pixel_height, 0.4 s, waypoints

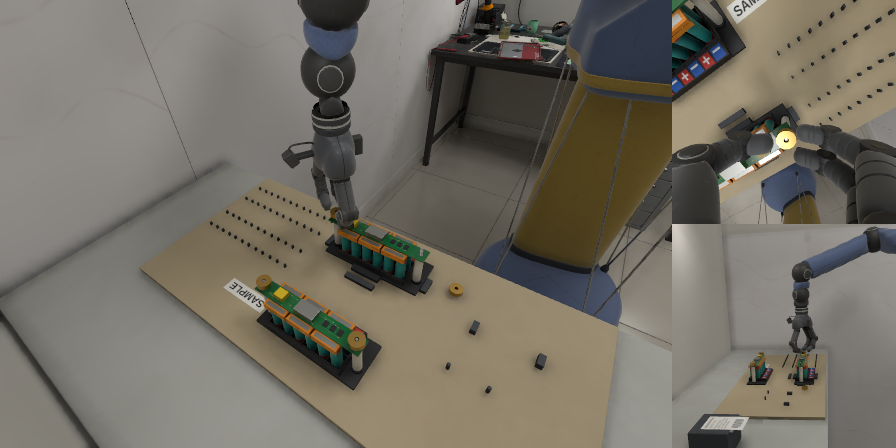R -18 423 495, 0 100 1, -30 0 95, 24, tips 0 -24 159, 15 23 160, -15 23 160. Base. Camera 529, -3 67 74, 100 5 0

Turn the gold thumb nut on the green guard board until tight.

R338211105500410500499t500500500i500500499m500500500 B500500500
